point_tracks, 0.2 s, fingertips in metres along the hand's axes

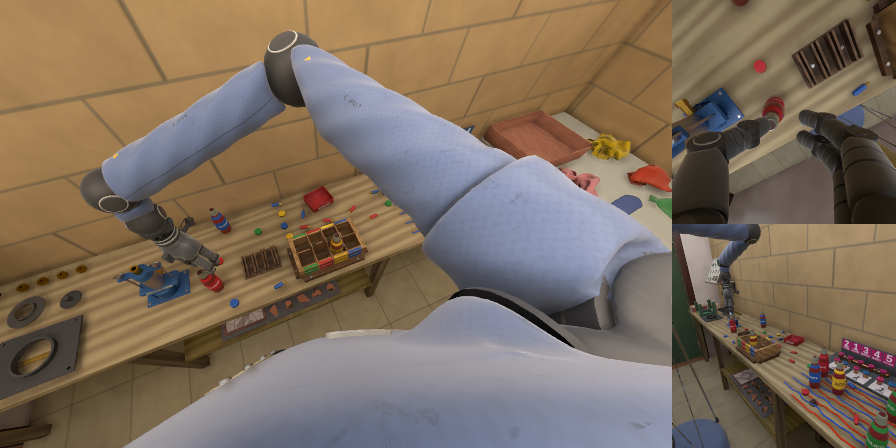R -433 131 767, 1 54 84, 98 18 -13, 35, tips 0 -30 177, 15 28 179, -15 28 178. Base. Head -15 57. Camera 1729, 0 -54 -84
0: (179.9, 246.4, 0.667)
1: (192.9, 261.9, 0.771)
2: (208.5, 265.3, 0.764)
3 thumb: (0.000, -0.030, 0.177)
4 index: (0.015, 0.028, 0.179)
5 middle: (-0.015, 0.028, 0.178)
base: (0.000, 0.000, 0.000)
head: (-0.260, 0.993)

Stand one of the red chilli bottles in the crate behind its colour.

0: (171.2, 249.0, 0.664)
1: (185.2, 264.1, 0.768)
2: (200.8, 267.6, 0.761)
4 index: (0.015, 0.029, 0.179)
